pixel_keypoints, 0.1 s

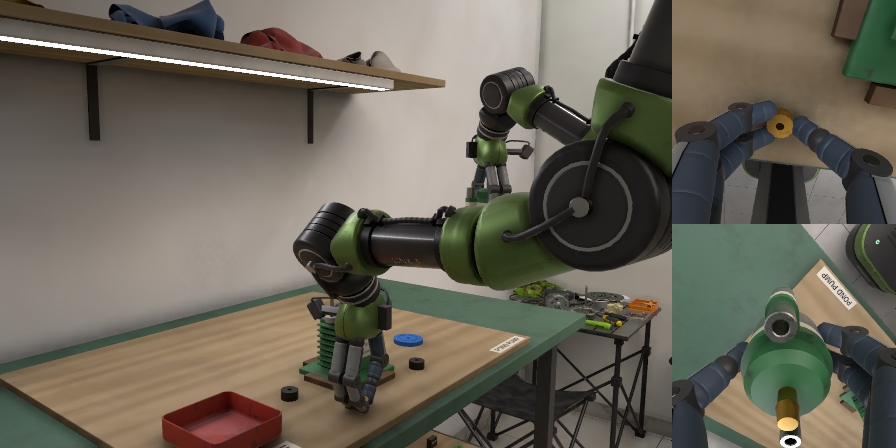R 299 -29 1178, 0 99 13, 14 13 -98, 49, tips 0 -33 145, 12 34 146, -12 33 146. L 36 236 819, 0 99 12, 58 -10 81, 11, tips 0 14 145, 12 -14 146, -12 -14 147. Base. Camera 366, 0 -99 -12

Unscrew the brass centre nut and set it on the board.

R652385500644474494654479506t500523493i500482496m500483496 L525628502529751497521758508t500493497i500508497m500506498 B500500500
